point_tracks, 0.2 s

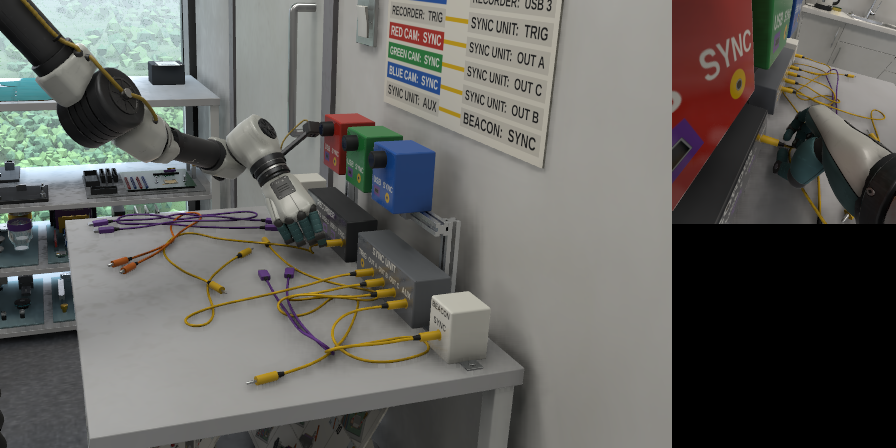R -27 37 1372, 40 84 37, 26 28 -92, 5, tips 17 33 107, 18 62 108, 6 43 74, -10 41 66, -22 40 58. Base. Camera 494, 3 -95 -31
0: (290.5, 185.1, 1.328)
1: (318.0, 241.8, 1.384)
2: (321.4, 246.2, 1.361)
3: (0.017, 0.033, 0.107)
4: (0.018, 0.062, 0.108)
5: (0.006, 0.043, 0.074)
6: (-0.010, 0.041, 0.066)
7: (-0.022, 0.040, 0.058)
base: (0.000, 0.000, 0.000)

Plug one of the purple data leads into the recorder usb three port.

0: (277.0, 175.6, 1.316)
1: (305.3, 233.2, 1.372)
2: (308.6, 237.4, 1.349)
6: (-0.010, 0.040, 0.066)
7: (-0.021, 0.040, 0.059)
